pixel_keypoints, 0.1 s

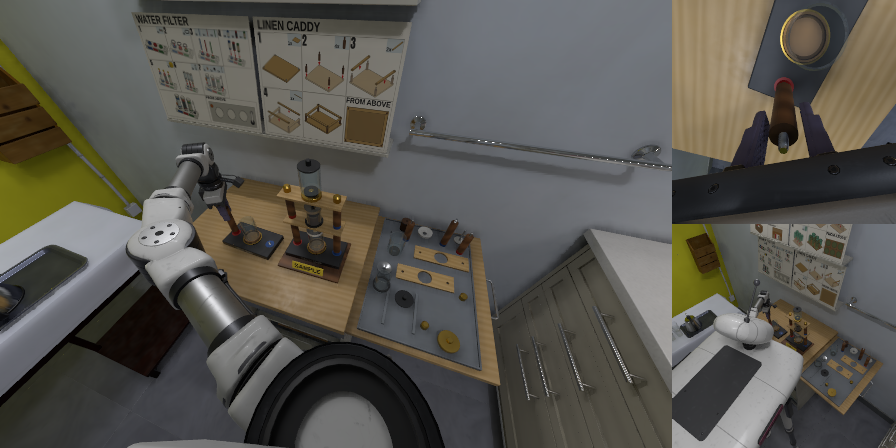R -383 -38 786, 0 68 73, 24 71 -66, 34. Base. Head 4 47. Camera 673, 0 -68 -73

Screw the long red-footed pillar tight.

R377441500387477495394488506 B500500500 E500500
